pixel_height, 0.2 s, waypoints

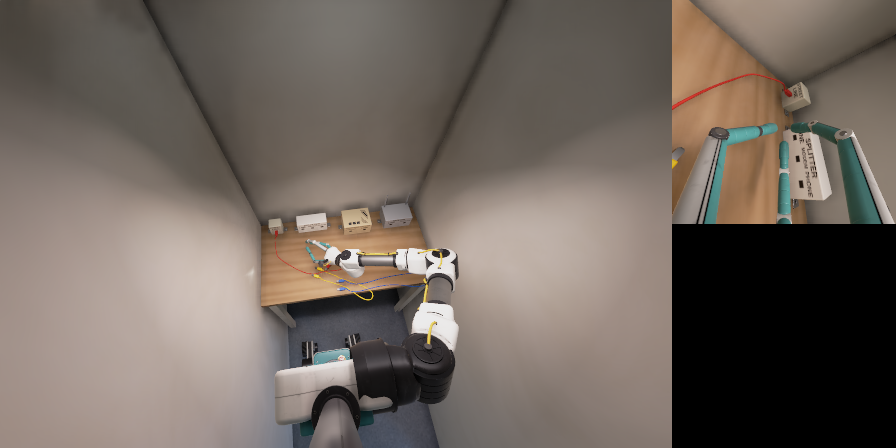R -139 1137 546, -73 40 55, 34 -48 80, 24, tips 0 -18 200, 16 9 200, -16 9 200. Base. Camera 1225, 0 86 51, 100 0 0

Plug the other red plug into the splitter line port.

R313244089499475492501i500500500m499500500
